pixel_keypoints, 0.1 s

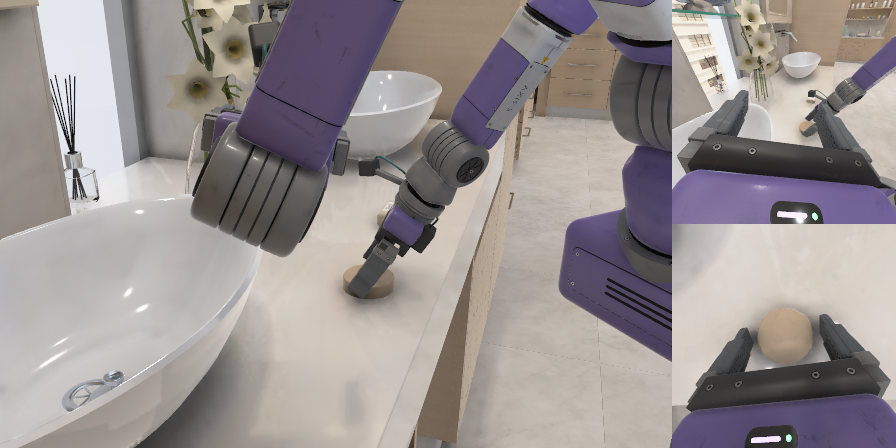R 47 70 971, -51 74 45, 25 -37 89, 94. L -54 -90 627, -2 -31 95, 98 17 8, 94. Camera 465, 0 -92 -38

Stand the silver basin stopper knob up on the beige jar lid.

R580443482526560482542513484 L421401499474383506366366497
